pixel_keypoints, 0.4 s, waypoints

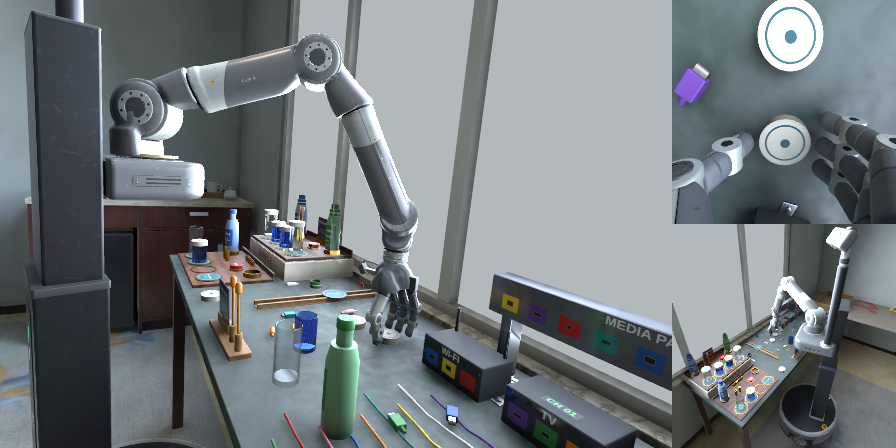R 131 262 951, -6 98 18, 67 -9 74, 68, tips 0 -47 176, 30 46 178, 0 45 178, -30 45 178. Base. Camera 421, 8 -98 -15

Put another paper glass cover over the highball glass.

R556588500542664505560650496t500508500i500491500m500491500r500491500 B500500499
